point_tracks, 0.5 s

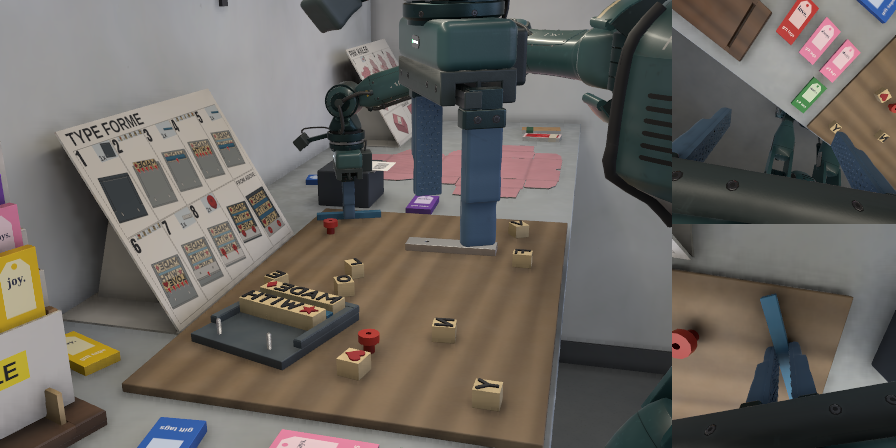R 24 -25 1433, 4 95 30, -6 -29 95, 13. L 78 -17 521, 3 95 30, -14 -29 95, 110. Base. Camera 430, -3 -95 -30
0: (345.7, 147.0, 1.398)
1: (348.4, 212.2, 1.418)
2: (347.1, 207.4, 1.449)
10: (451.8, 17.4, 0.485)
11: (425.0, 176.3, 0.583)
12: (479.3, 227.2, 0.460)
base: (0.000, 0.000, 0.000)

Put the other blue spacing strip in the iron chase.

0: (343.1, 125.4, 1.374)
1: (345.6, 191.6, 1.396)
2: (344.8, 188.0, 1.422)
10: (451.4, 17.2, 0.485)
11: (424.7, 176.2, 0.582)
12: (479.0, 227.1, 0.460)
